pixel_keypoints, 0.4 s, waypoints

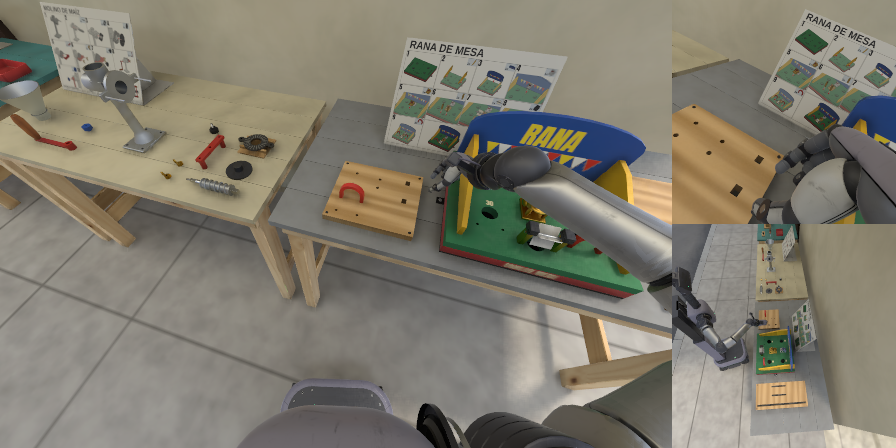R 220 -96 593, -45 39 80, 29 -78 55, 18, tips 13 18 104, 13 61 105, 5 37 62, -8 34 56. Base. Camera 527, 0 -58 -82

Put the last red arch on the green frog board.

R556384612523438594528420596t500500500i500500500m500500500r500500500 B500500500
